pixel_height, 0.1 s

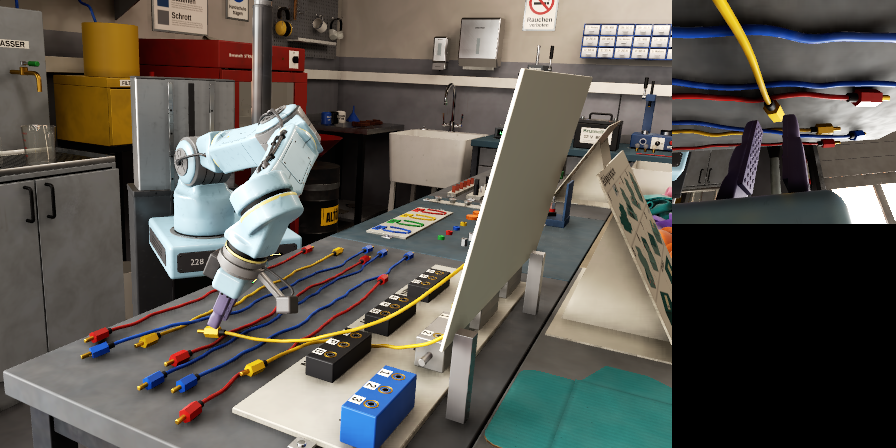R -159 357 829, -37 92 9, -25 0 -97, 21. Camera 393, 1 24 97, 100 -4 0

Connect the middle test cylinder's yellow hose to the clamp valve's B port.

R212328019500499501500
